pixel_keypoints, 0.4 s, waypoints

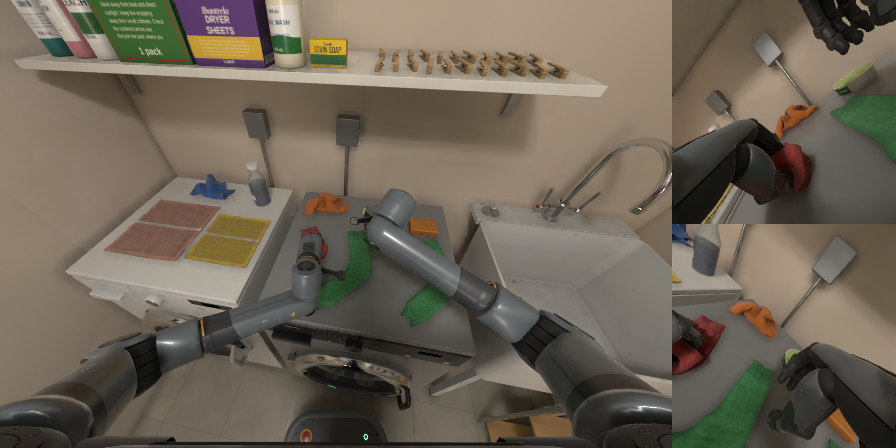R 109 27 699, -1 70 72, -2 -72 70, 37, tips 16 20 123, 26 74 125, 6 74 125, -15 74 121. L -68 88 763, -3 29 96, 6 96 -29, 9, tips 18 -38 122, 25 -63 124, 6 -63 125, -14 -58 122. Base. Head 0 46. Camera 1477, 0 -70 -72

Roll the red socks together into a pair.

R539468501t500500500i500499500m500499500r500500500 L476512503478536495478529494t501492498i499509497m500505498r500500500 B500500500
